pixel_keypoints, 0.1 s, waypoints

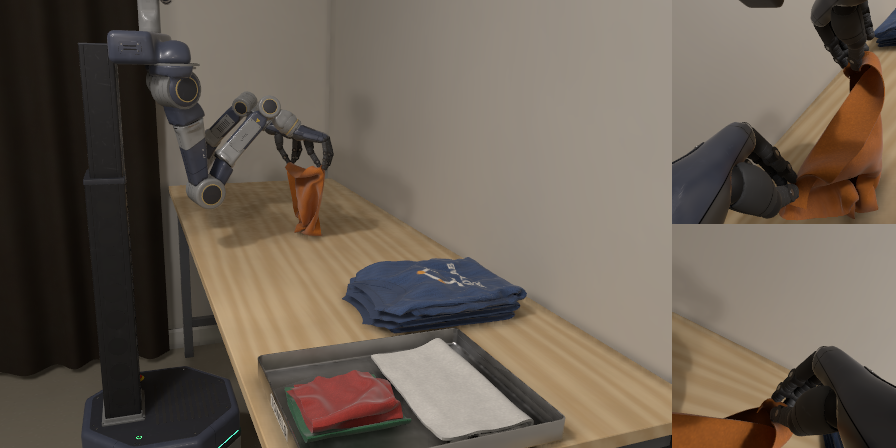R -39 -180 1835, 25 93 29, 96 -26 2, 0, tips 14 37 126, 21 53 126, 3 51 127, -13 47 121, -28 49 109. L -146 -213 2000, 20 95 26, -98 18 7, 0, tips 15 -35 125, 21 -49 125, 4 -50 126, -13 -47 122, -28 -49 109. Base. Camera 577, 2 -96 -27

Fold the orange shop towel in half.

R475348499484407498488405498t502518494i500492497m501494497r500500500l500501500 L450345503455398502461396502t501486496i500507498m500504498r500500500l500499500 B501499500
